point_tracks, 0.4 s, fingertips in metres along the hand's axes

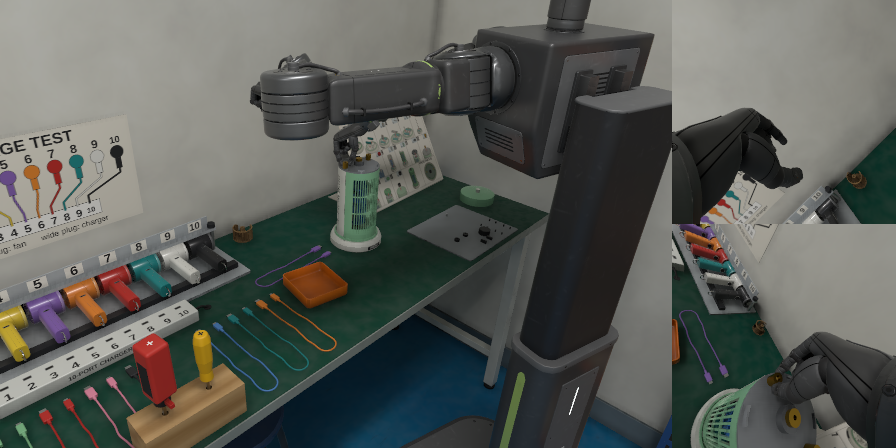R 25 -168 1409, -1 88 47, -95 -16 27, 3, tips 10 27 105, 15 48 106, 6 38 63, -9 34 57, -18 34 50. L -152 -246 1183, -26 63 73, 51 74 -45, 23, tips 13 -15 104, 13 -64 105, 6 -37 62, -8 -33 55, -18 -33 50. Base. Camera 1582, 2 -88 -48
0: (345.1, 117.1, 1.352)
1: (348.2, 161.1, 1.406)
2: (340.1, 160.1, 1.412)
3 thumb: (0.010, 0.027, 0.105)
4 index: (0.015, 0.048, 0.106)
5 middle: (0.006, 0.038, 0.063)
6 ring: (-0.009, 0.034, 0.057)
7 little: (-0.018, 0.034, 0.050)
10: (277.6, 69.5, 1.095)
11: (272.2, 120.3, 1.173)
12: (263.7, 108.1, 1.192)
13 thumb: (0.013, -0.015, 0.104)
14 index: (0.013, -0.064, 0.105)
15 middle: (0.006, -0.037, 0.062)
16 ring: (-0.008, -0.033, 0.055)
17 little: (-0.018, -0.033, 0.050)
base: (0.000, 0.000, 0.000)

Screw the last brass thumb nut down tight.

0: (345.2, 117.0, 1.352)
1: (349.2, 161.1, 1.405)
2: (339.2, 159.8, 1.412)
3 thumb: (0.014, 0.022, 0.105)
4 index: (0.013, 0.053, 0.106)
6 ring: (-0.009, 0.034, 0.056)
10: (277.7, 69.5, 1.094)
11: (272.3, 120.4, 1.172)
12: (263.7, 108.0, 1.192)
13 thumb: (0.012, -0.015, 0.104)
17 little: (-0.017, -0.032, 0.049)
